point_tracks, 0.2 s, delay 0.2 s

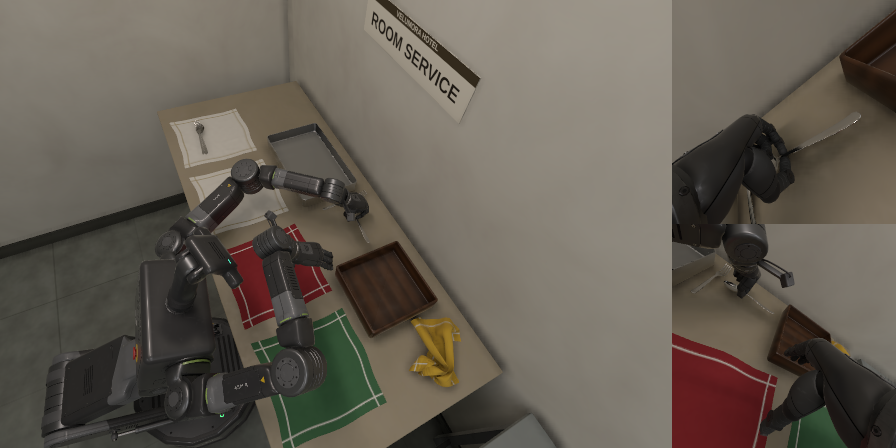R -84 122 1046, -8 56 82, 94 -22 25, 96, tips 15 -12 123, 21 106 124, 4 106 125, -13 107 122, -28 104 102. L 74 -20 1293, -8 56 83, -90 32 -30, 0, tips 18 -36 106, 20 -53 108, 6 -45 64, -10 -41 58, -21 -41 52. Base. Camera 1875, 8 -56 -82
0: (308.2, 242.5, 0.947)
1: (289.1, 267.5, 1.032)
2: (325.6, 258.0, 1.060)
3: (0.015, -0.012, 0.123)
4: (0.021, 0.106, 0.124)
5: (0.004, 0.106, 0.125)
6: (-0.013, 0.107, 0.122)
7: (-0.028, 0.104, 0.102)
10: (358.9, 198.0, 1.194)
11: (352.3, 218.5, 1.290)
12: (356.9, 216.8, 1.296)
13: (0.018, -0.036, 0.106)
14: (0.020, -0.053, 0.108)
15: (0.006, -0.045, 0.064)
16: (-0.010, -0.041, 0.058)
17: (-0.021, -0.041, 0.052)
base: (0.000, 0.000, 0.000)

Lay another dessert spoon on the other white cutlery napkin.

0: (308.2, 242.6, 0.947)
1: (289.1, 267.5, 1.032)
2: (325.5, 258.0, 1.060)
10: (339.6, 202.5, 1.173)
11: (334.1, 223.0, 1.269)
12: (339.0, 221.2, 1.275)
13: (0.018, -0.040, 0.105)
14: (0.020, -0.050, 0.106)
17: (-0.021, -0.040, 0.052)
